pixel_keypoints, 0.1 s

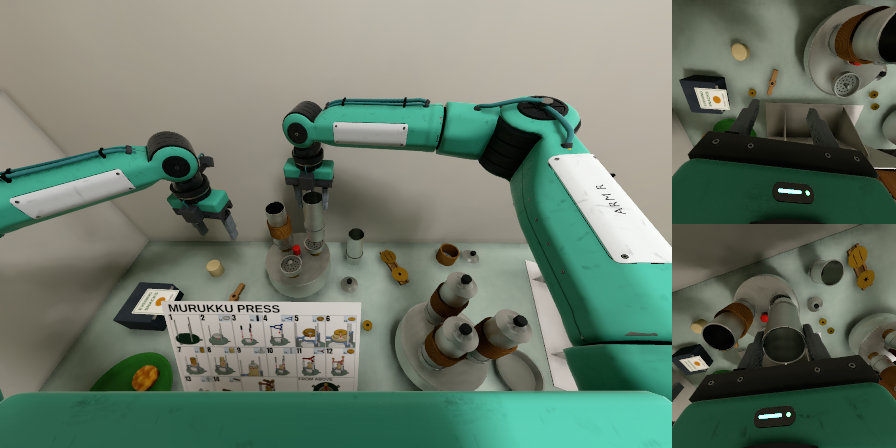R -61 -55 599, 0 69 73, 99 8 -8, 55. L -295 19 560, 0 68 74, 99 11 -10, 71. Base. Head 0 47. Camera 721, 0 -68 -73

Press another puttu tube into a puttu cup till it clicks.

R469418523462472519485475521 L361461514400518513365513509
